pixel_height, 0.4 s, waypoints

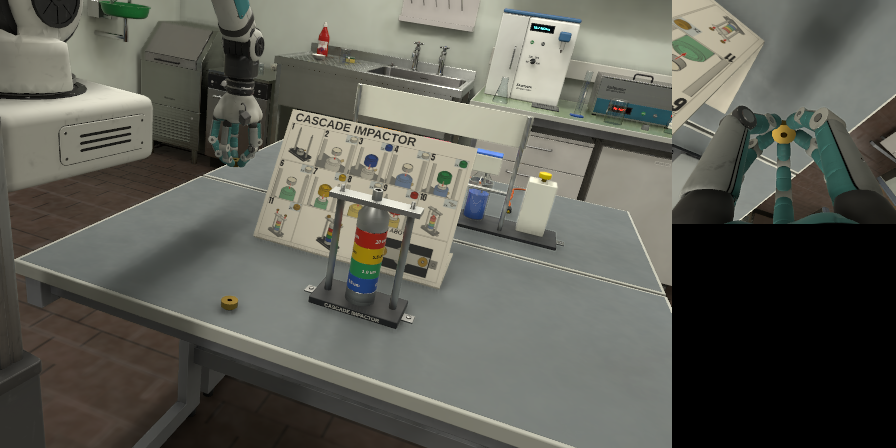R -178 377 1208, 0 100 1, -79 0 61, 23, tips 0 -19 145, 18 -6 145, 12 16 145, -12 16 145, -19 -6 146. Base. Camera 522, 5 38 92, 99 -14 0

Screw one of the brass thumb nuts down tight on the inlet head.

R271151210499444500485t500516491i479507487m485481485r515482486l524506484
